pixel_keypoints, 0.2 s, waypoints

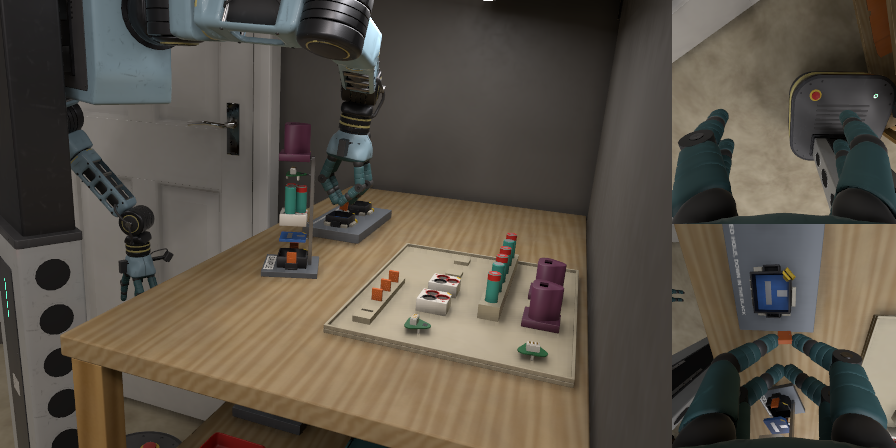R 12 -52 1183, -16 94 31, 92 26 -31, 11, tips 19 -12 131, 19 15 131, -19 7 128, -19 -6 128. L -503 203 1542, -5 96 27, 64 24 -73, 112, tips 19 66 131, 19 -66 131, -19 -66 131, -19 66 131. Base. Camera 1224, 5 -96 -27

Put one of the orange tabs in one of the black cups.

R507384517493469516501473519t500509497i500487495m500495499r500504498 L303550500316629500295604500r500500500 B500500500
